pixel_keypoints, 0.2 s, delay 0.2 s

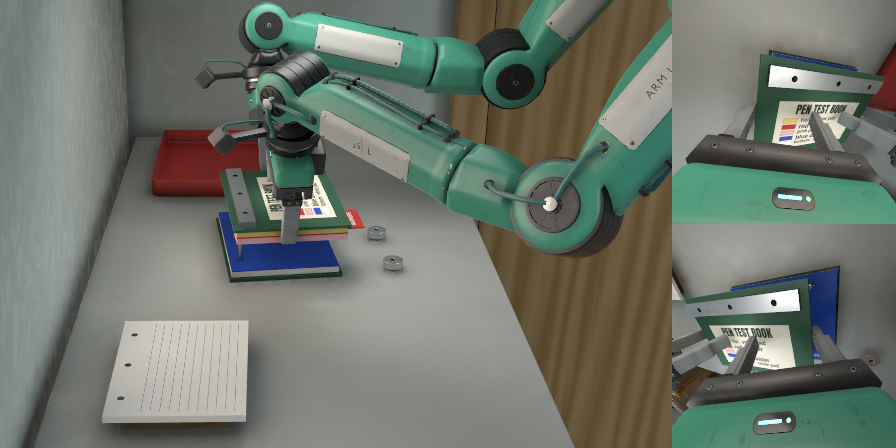R -95 -73 1627, 4 100 3, -18 -3 98, 78. L -69 -16 1496, -9 72 69, -16 -69 70, 77. Base. Camera 668, 3 -92 -39

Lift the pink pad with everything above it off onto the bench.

R449333440458462438448465439 L477415438464480443475559444 B500500500
